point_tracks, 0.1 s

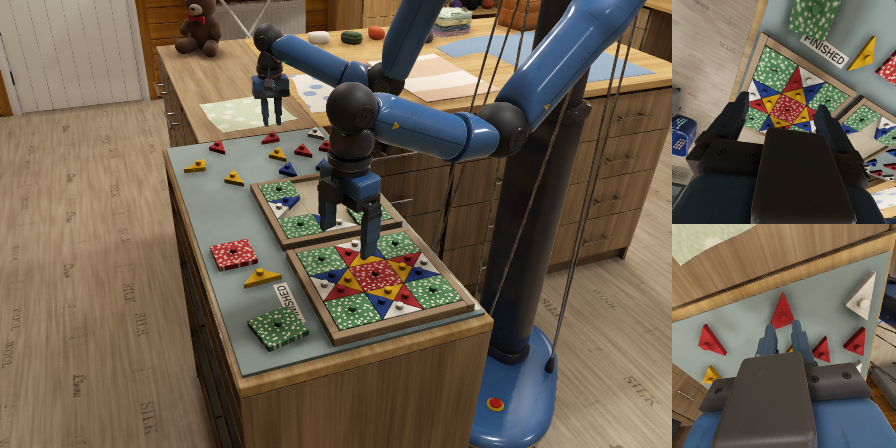R -176 -286 1673, -1 84 54, 97 -13 22, 23. L 19 18 1010, -2 84 54, -63 -42 65, 94. Base. Camera 1610, 2 -84 -54
0: (269.0, 77.0, 1.607)
1: (263.2, 120.0, 1.668)
2: (278.8, 118.6, 1.677)
10: (348.6, 169.6, 0.946)
11: (325.4, 219.5, 1.047)
12: (369.5, 249.4, 0.973)
base: (0.000, 0.000, 0.000)

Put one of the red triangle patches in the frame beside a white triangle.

0: (269.1, 80.0, 1.612)
1: (263.3, 122.8, 1.672)
2: (278.8, 121.4, 1.682)
10: (348.6, 169.7, 0.945)
11: (325.3, 219.5, 1.047)
12: (369.5, 249.5, 0.973)
